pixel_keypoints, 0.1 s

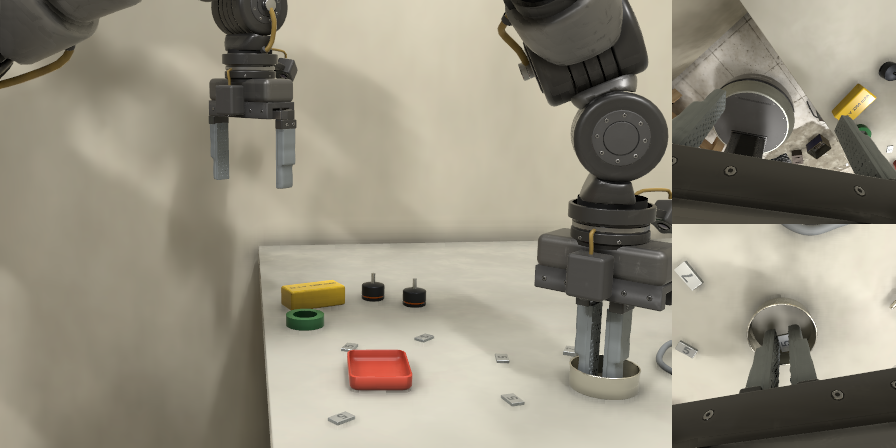R 230 131 698, -1 98 18, 74 13 -66, 11. L -108 -64 1029, -1 98 19, 74 13 -66, 110. Camera 1071, 1 -98 -18

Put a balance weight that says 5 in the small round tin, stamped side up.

R770523500736713507786733493 L414283500
